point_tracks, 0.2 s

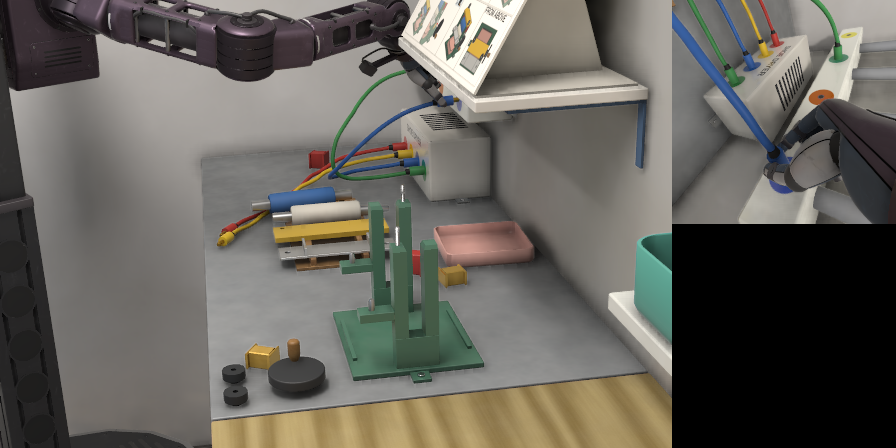R 185 -218 1813, 64 75 15, 0 -19 98, 5, tips 15 27 104, 14 52 106, 6 37 54, -8 36 48, -19 35 44. Base. Camera 1447, -5 -94 -34
0: (397.0, 45.7, 1.796)
1: (441.1, 99.4, 1.801)
2: (439.7, 98.4, 1.826)
3: (0.015, 0.027, 0.104)
4: (0.014, 0.052, 0.106)
5: (0.006, 0.037, 0.054)
6: (-0.008, 0.036, 0.048)
7: (-0.019, 0.035, 0.044)
base: (0.000, 0.000, 0.000)

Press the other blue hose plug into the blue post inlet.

0: (399.7, 44.3, 1.795)
1: (443.9, 97.7, 1.803)
2: (442.8, 96.9, 1.822)
3: (0.015, 0.040, 0.101)
4: (0.015, 0.038, 0.102)
5: (0.006, 0.038, 0.053)
7: (-0.019, 0.035, 0.043)
